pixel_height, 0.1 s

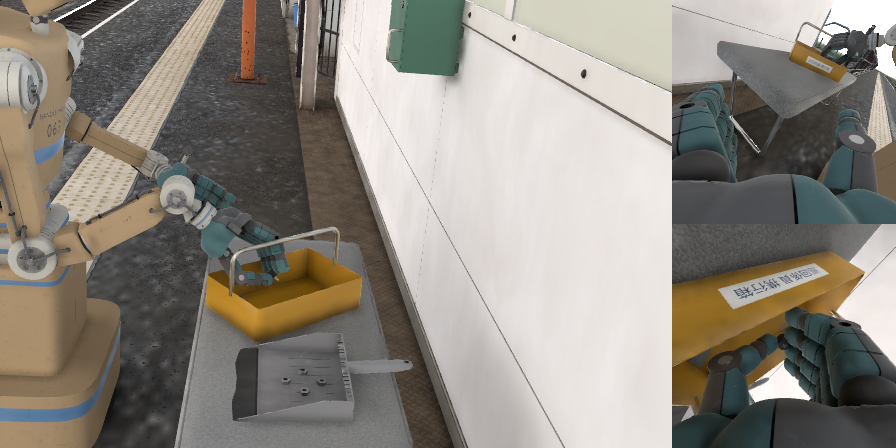R -86 752 1613, 77 63 6, 47 -63 62, 8, tips 0 -22 180, 43 12 184, 14 12 184, -14 12 184, -43 12 184. L -326 807 2144, 67 17 -73, -64 -38 -67, 156, tips 0 97 180, 43 -93 183, 14 -93 183, -14 -93 183, -43 -93 183. Camera 841, 3 36 93, 100 -9 0

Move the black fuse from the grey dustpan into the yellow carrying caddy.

R270278068501509508492t500507498i500497499m500498499r500496498l500497499 L199203034500500500500
